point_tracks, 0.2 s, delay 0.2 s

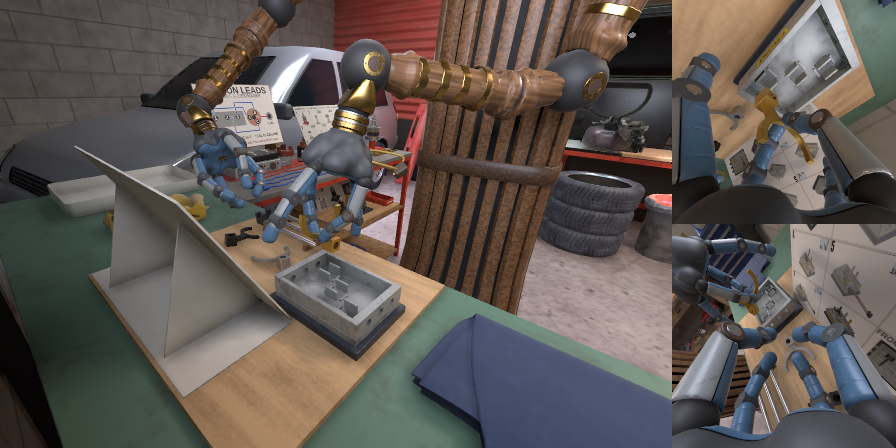R -204 -69 665, 54 76 -37, -44 63 64, 38, tips 0 -28 179, 29 0 179, 0 29 178, -29 0 179. L -28 14 553, -27 94 22, 75 34 -56, 0, tips 0 10 178, 116 0 177, 0 -10 178, -116 0 177. Base. Camera 395, 3 -91 -42
0: (219.2, 154.1, 0.709)
1: (244.7, 181.6, 0.646)
2: (238.2, 200.1, 0.684)
3: (0.000, -0.028, 0.179)
4: (0.029, 0.000, 0.179)
5: (0.000, 0.029, 0.178)
6: (-0.029, 0.000, 0.179)
10: (337.3, 165.9, 0.528)
11: (323.4, 232.7, 0.548)
12: (315.4, 228.8, 0.559)
13: (0.000, 0.010, 0.178)
14: (0.116, 0.000, 0.177)
15: (0.000, -0.010, 0.178)
16: (-0.116, 0.000, 0.177)
base: (0.000, 0.000, 0.000)

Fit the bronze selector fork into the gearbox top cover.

0: (202.9, 167.9, 0.700)
1: (225.7, 197.8, 0.635)
2: (220.3, 215.6, 0.673)
4: (0.028, 0.000, 0.179)
5: (0.000, 0.030, 0.179)
10: (334.4, 181.1, 0.537)
11: (323.1, 247.0, 0.554)
12: (315.1, 243.3, 0.566)
13: (0.000, -0.013, 0.161)
15: (-0.001, 0.025, 0.150)
